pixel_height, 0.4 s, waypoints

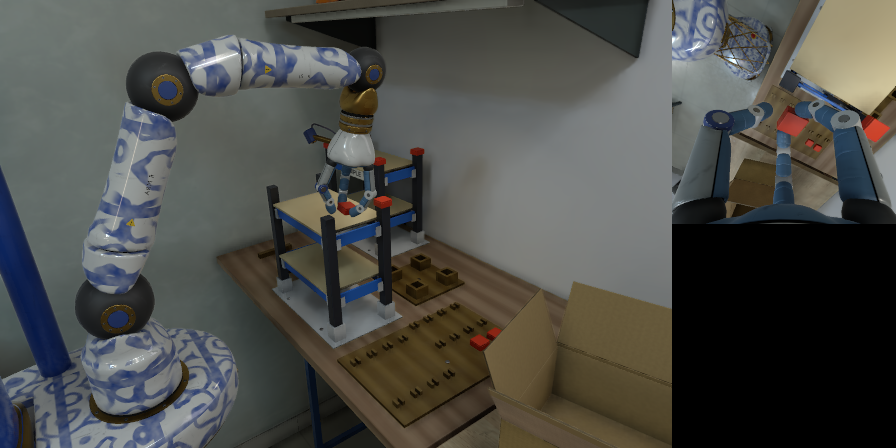R -9 328 849, -20 98 5, 85 15 51, 31, tips 0 -23 146, 21 11 147, -21 11 147. Base. Camera 649, -3 40 92, 100 7 0

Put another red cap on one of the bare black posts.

R325200326502496506485t500500500i495500499m505499498
